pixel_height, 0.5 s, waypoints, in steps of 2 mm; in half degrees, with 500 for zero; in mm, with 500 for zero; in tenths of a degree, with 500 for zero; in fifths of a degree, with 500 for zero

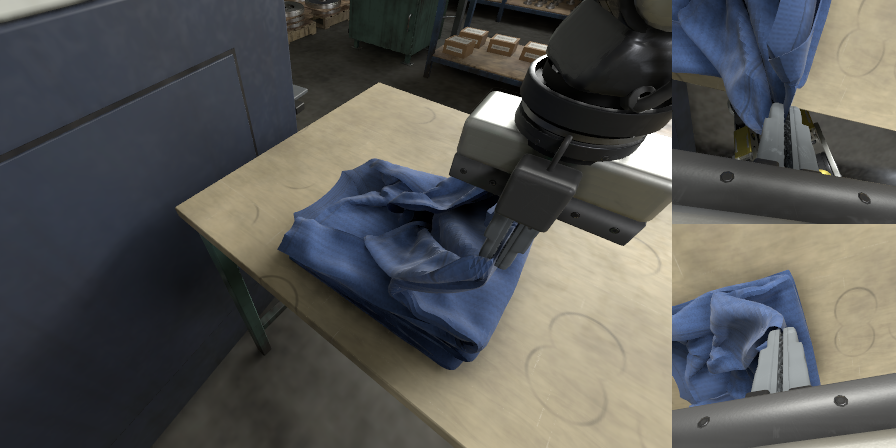R 279 203 315, 11 99 9, 76 -2 -65, 2. L 144 224 167, 4 100 2, 79 -2 -61, 3. Base. Head 0 49. Camera 1256, 0 75 66, 100 0 0

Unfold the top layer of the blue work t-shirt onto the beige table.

R544125526500492500499 L471240516500491501499 B500500456
